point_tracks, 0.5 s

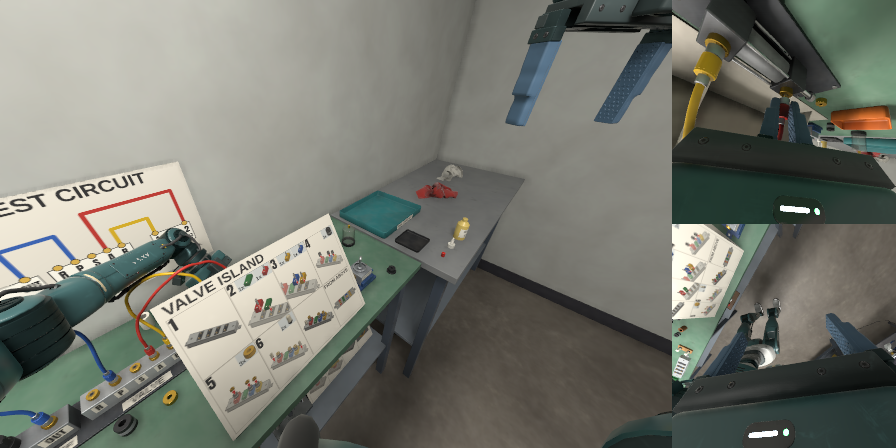R 265 -128 257, 0 83 55, 99 -7 11, 110. L -275 193 630, 63 70 35, 13 -53 84, 14. Base. Camera 1436, 0 -83 -55
0: (645.9, -44.7, 0.191)
1: (514.4, 112.5, 0.250)
2: (614.2, 110.4, 0.264)
10: (201.5, 264.7, 0.588)
11: (240.0, 287.1, 0.644)
12: (234.1, 296.6, 0.615)
base: (0.000, 0.000, 0.000)

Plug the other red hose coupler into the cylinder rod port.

0: (643.8, -43.5, 0.192)
1: (513.4, 112.7, 0.251)
2: (612.9, 110.6, 0.265)
10: (202.8, 268.6, 0.594)
11: (239.2, 292.9, 0.644)
12: (235.7, 298.5, 0.627)
